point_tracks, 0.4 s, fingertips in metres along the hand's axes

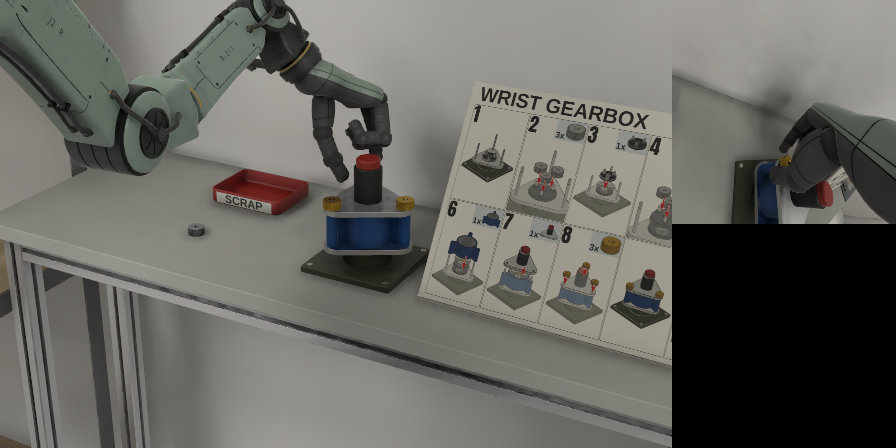R 31 -84 1625, 15 98 16, 91 -20 37, 14, tips 20 31 149, 21 77 149, 8 53 90, -13 49 80. Camera 708, 0 -91 -41
0: (344.0, 83.1, 1.607)
1: (345.8, 167.6, 1.619)
2: (367.2, 163.3, 1.632)
3 thumb: (0.020, 0.031, 0.149)
4 index: (0.021, 0.077, 0.149)
5 middle: (0.008, 0.053, 0.090)
6 ring: (-0.013, 0.049, 0.080)

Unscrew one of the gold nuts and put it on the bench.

0: (358.7, 84.8, 1.601)
1: (359.9, 169.6, 1.613)
2: (381.9, 165.2, 1.626)
4 index: (0.020, 0.080, 0.150)
